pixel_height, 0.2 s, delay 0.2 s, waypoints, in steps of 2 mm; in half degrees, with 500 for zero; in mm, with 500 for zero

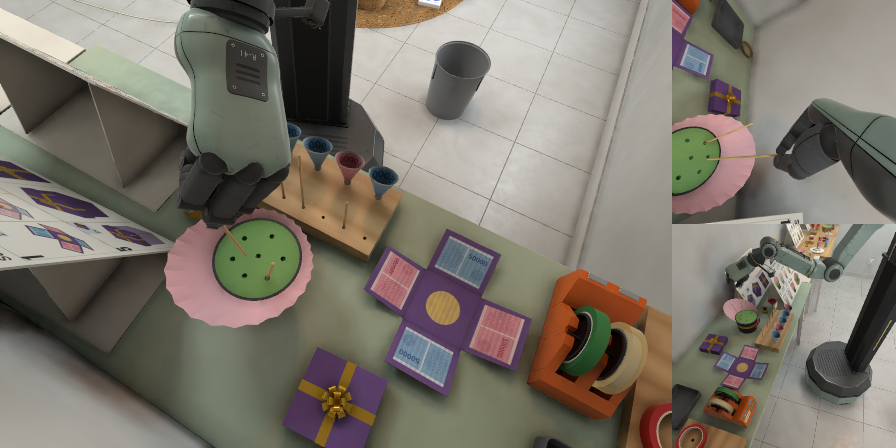R -109 325 184, -49 82 -28, 41 -7 -91, 0, tips 19 45 148, 22 64 150, 8 53 80, -13 50 71. Camera 1369, 3 89 46, 100 -4 0

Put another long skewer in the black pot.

R194232517502501499500t501505499i501495498m500500500r500500500
